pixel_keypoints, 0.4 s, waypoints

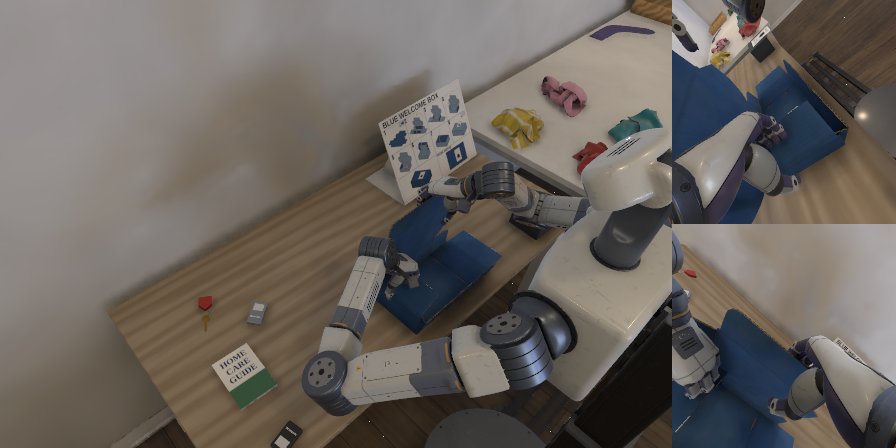R 252 -28 1266, -11 62 78, -74 -57 35, 55, tips 15 12 124, 21 82 125, 4 82 125, -12 82 122, -27 84 109. L 170 173 1298, -7 74 67, -75 41 -52, 60, tips 15 -10 124, 21 -85 125, 4 -84 125, -13 -84 122, -28 -86 109. Base. Camera 1169, 1 -70 -72

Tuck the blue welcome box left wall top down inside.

R611436498608495499587473497t500499500i500500500m500499500r501500499l499500501 L570549501551607499573584503t500501500i500499501m500501499r500500500 B500501500
